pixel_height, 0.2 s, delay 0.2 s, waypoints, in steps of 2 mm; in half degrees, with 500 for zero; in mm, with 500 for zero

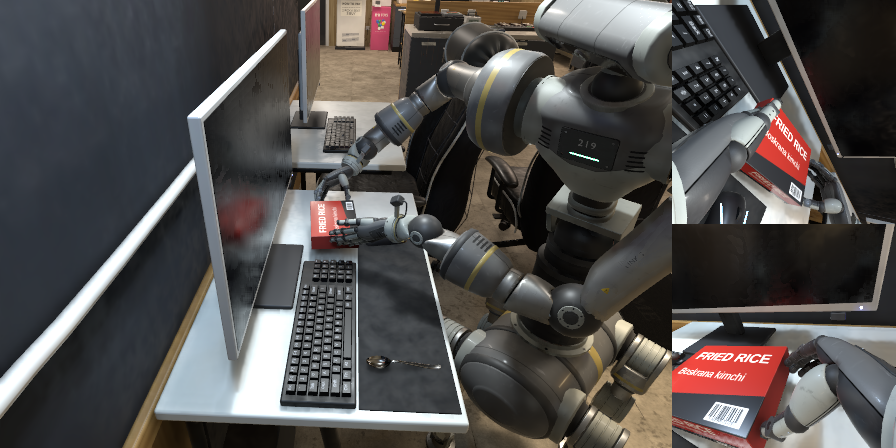R 3 580 1061, 2 64 -77, -100 1 -2, 66, tips 7 2 105, 14 82 105, 3 79 105, -10 81 102, -23 79 90. L 60 523 911, -30 -7 95, 78 -59 20, 27, tips 47 -87 63, 22 -121 81, 2 -132 82, -17 -125 78, -35 -104 70. Camera 1380, 1 52 85, 100 -1 0

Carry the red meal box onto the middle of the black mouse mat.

R333201401499498500501t506498500i503497501m500500500r500501500l499502499 L357206432504503500496t501500500i500500501m502509510r502511512l501498496
